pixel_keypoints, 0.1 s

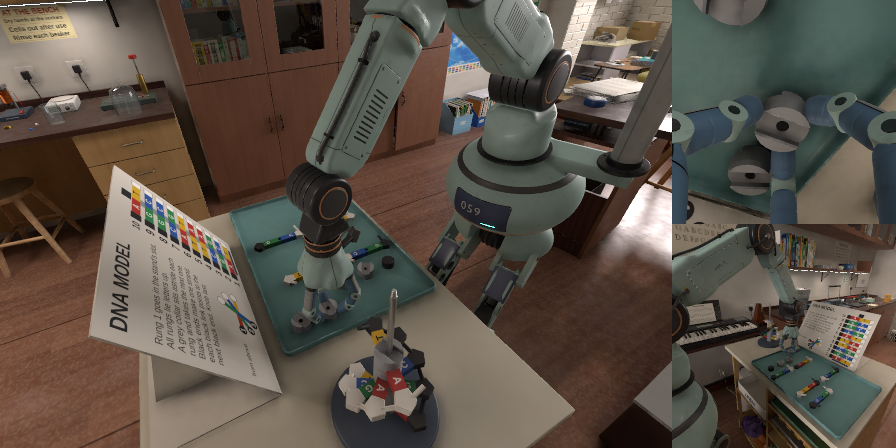R -14 156 615, 4 80 60, 41 53 -74, 32, tips 0 -24 147, 20 11 146, -21 12 146. Base. Camera 520, -5 -80 -60

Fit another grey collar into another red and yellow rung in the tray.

R487542492488602485494623502t500503499i495497498m504498498 B500500500
